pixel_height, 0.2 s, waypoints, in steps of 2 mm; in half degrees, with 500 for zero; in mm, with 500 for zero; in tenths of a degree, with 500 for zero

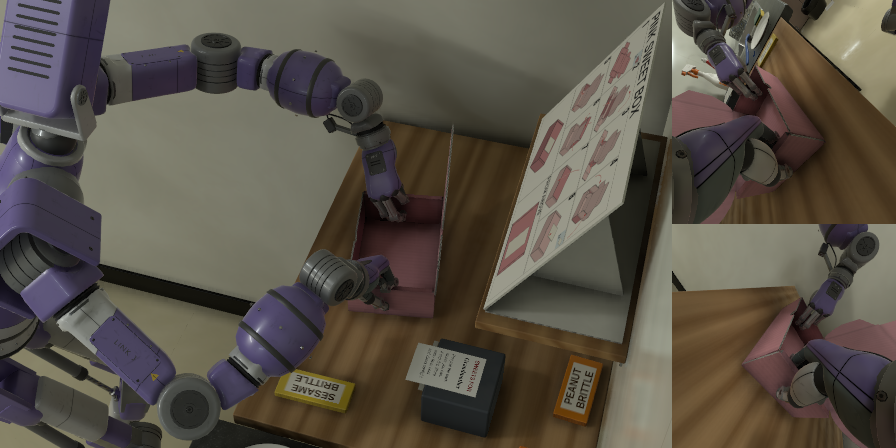R 30 1428 1136, 42 90 -8, 20 0 98, 5, tips 16 48 123, 23 68 124, 6 69 124, -10 43 57. L 64 1430 1377, 44 89 11, 5 -15 99, 5, tips 15 -45 123, 23 -64 124, 6 -65 123, -10 -43 56. Base. Camera 2304, -3 73 68, 100 4 0

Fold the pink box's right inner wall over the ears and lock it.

R397314436500503501496t501515493i500496499m500494498r500499499 L412213435501496500496t502482492i500507498m500505499r500500500 B500500500
